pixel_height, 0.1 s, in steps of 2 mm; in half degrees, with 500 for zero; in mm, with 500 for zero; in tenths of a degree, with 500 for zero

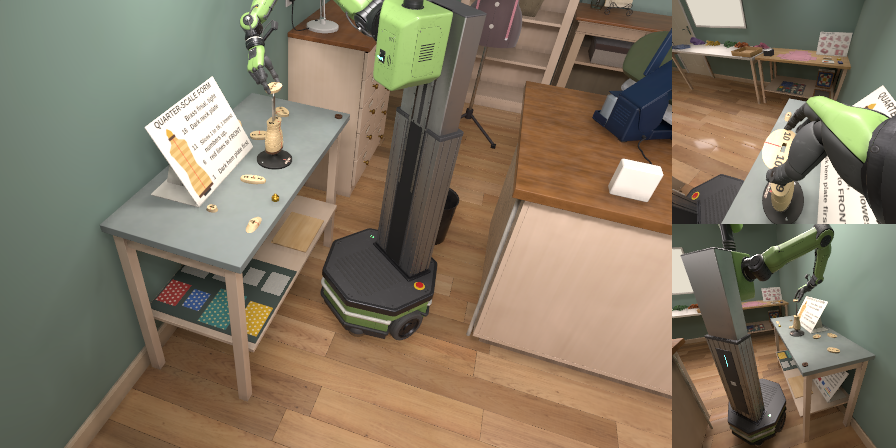R -173 730 1613, 52 84 -16, -28 -1 -96, 47, tips 16 6 124, 15 89 126, 6 45 62, -10 43 56. Base. Camera 1811, 4 64 77, 100 -6 0

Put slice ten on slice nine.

R272085539500502499484t501513500i501487500m500500500r500500500 B500500500
